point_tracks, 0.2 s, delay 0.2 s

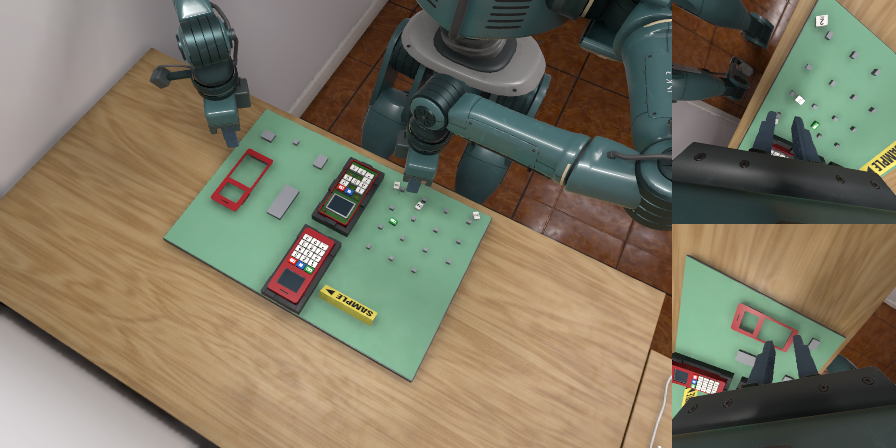R -184 -160 882, -1 44 90, -18 -88 43, 26. L 140 -80 894, -2 44 90, -22 88 -43, 23. Base. Camera 838, 1 -44 -90
0: (216.4, 84.5, 0.774)
1: (231.3, 142.4, 0.872)
2: (228.9, 121.1, 0.892)
10: (425.7, 138.2, 0.786)
11: (411.8, 188.3, 0.885)
12: (415.4, 167.9, 0.904)
base: (0.000, 0.000, 0.000)

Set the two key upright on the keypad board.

0: (216.4, 84.5, 0.774)
1: (231.3, 142.4, 0.872)
2: (228.9, 121.2, 0.892)
10: (484.9, 163.4, 0.786)
11: (468.5, 211.0, 0.885)
12: (464.6, 189.6, 0.904)
